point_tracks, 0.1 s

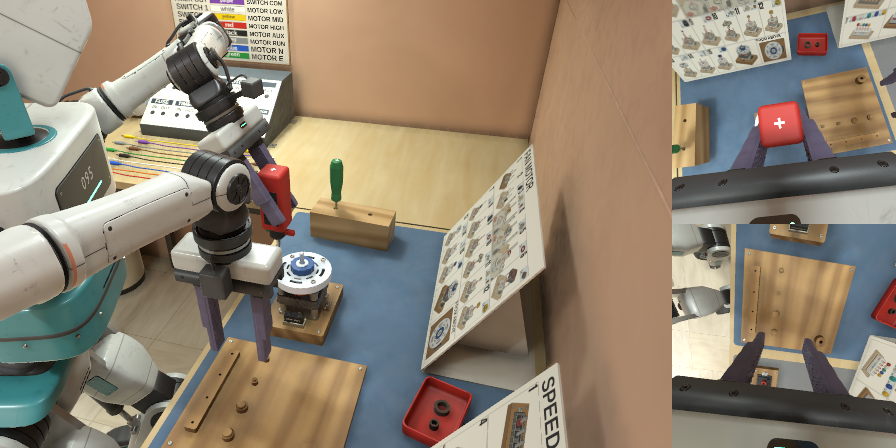R -133 167 721, 0 83 55, 96 15 -23, 60. L -89 -25 864, 49 80 34, -32 53 -79, 42. Camera 716, 0 -83 -55
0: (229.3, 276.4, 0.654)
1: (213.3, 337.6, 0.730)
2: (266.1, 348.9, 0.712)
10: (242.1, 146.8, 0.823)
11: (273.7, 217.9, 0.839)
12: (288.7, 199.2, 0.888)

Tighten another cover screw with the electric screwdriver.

0: (230.2, 276.4, 0.655)
1: (214.0, 337.6, 0.730)
2: (266.9, 349.0, 0.712)
10: (243.6, 151.1, 0.828)
11: (274.8, 220.9, 0.848)
12: (287.9, 205.4, 0.888)
